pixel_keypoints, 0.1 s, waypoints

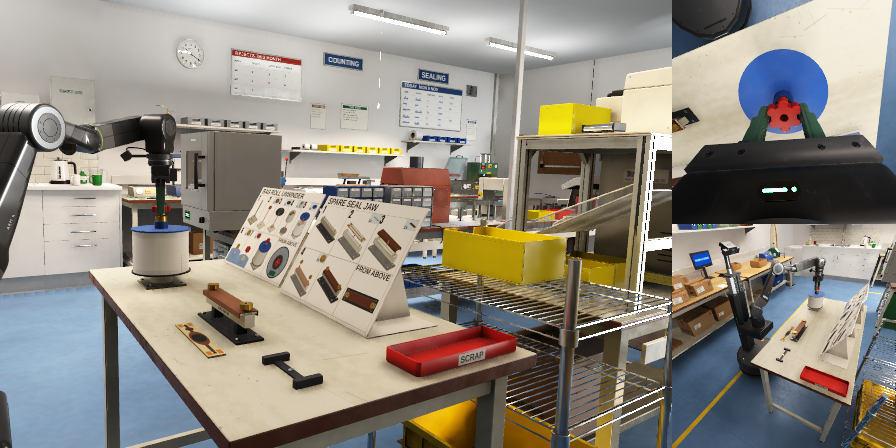R -492 -44 1435, -3 99 12, -35 -12 93, 44. Base. Camera 350, 3 -99 -11

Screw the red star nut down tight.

R324411499323476501327474497 B500501499
